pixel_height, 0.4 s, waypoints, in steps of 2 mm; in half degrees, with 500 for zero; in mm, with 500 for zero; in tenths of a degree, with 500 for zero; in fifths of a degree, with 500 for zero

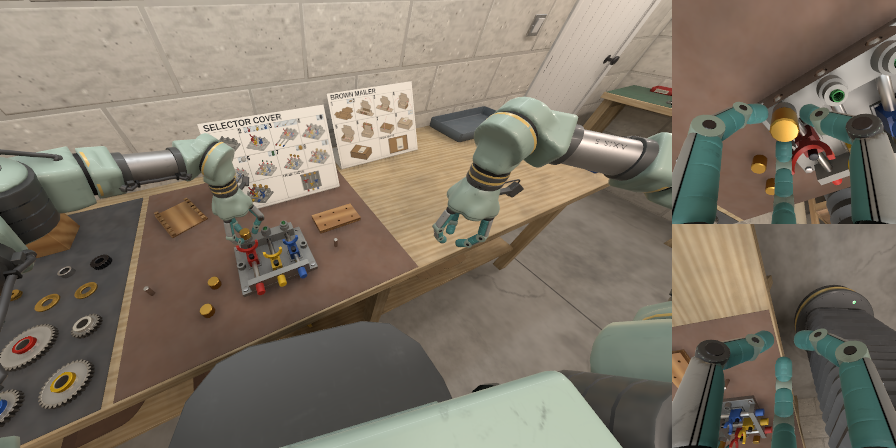R 261 386 329, 0 100 0, -27 0 -96, 24, tips 0 -20 147, 17 10 147, -17 10 147. L -262 481 424, 0 100 0, 93 0 38, 36, tips 0 26 146, 23 -13 147, -23 -13 147. Base. Head -12 46. Camera 1377, 0 72 69, 100 0 0

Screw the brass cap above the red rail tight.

R451235495500500500501t500500500i500500500m500500500 L244231448500375500501t500500500i500500500m500500500 B500500500
